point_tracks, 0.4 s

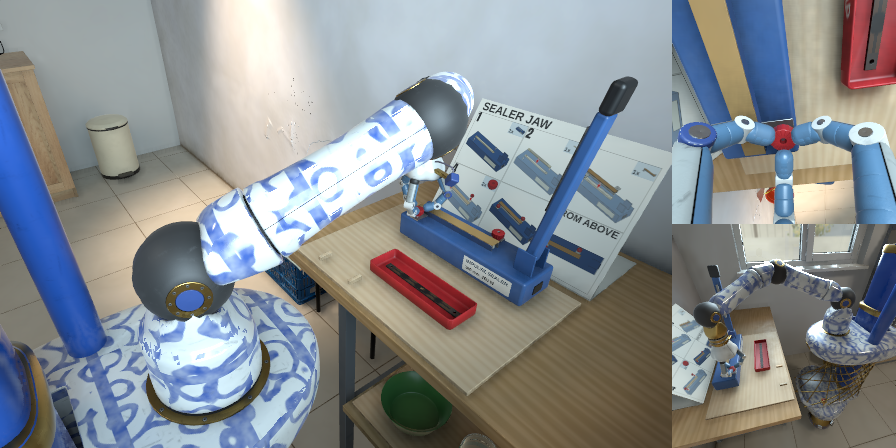R 180 -30 989, 0 84 54, -100 -1 2, 19, tips 0 -18 132, 15 8 132, -15 9 132. Base. Camera 1355, -1 -84 -54
0: (422.4, 159.2, 0.925)
1: (425.8, 209.6, 0.989)
2: (408.1, 209.5, 0.990)
3: (0.000, -0.018, 0.132)
4: (0.015, 0.008, 0.132)
5: (-0.015, 0.009, 0.132)
base: (0.000, 0.000, 0.000)

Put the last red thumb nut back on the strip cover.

0: (422.3, 159.7, 0.926)
1: (420.9, 212.2, 0.982)
2: (413.0, 207.9, 0.998)
3: (0.000, -0.010, 0.127)
4: (0.003, 0.001, 0.123)
5: (-0.002, 0.002, 0.123)
